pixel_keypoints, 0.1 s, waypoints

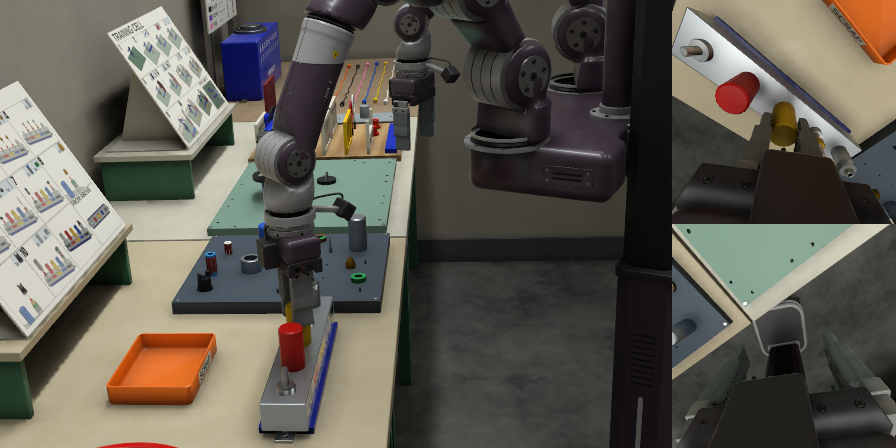R 155 -170 1844, 6 93 35, 50 -33 80, 94. L -54 122 1313, 6 93 35, -39 -30 87, 31. Base. Camera 648, -6 -94 -35

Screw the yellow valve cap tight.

R576278501565380501590358501 L454510500464625489457634510 B501500500
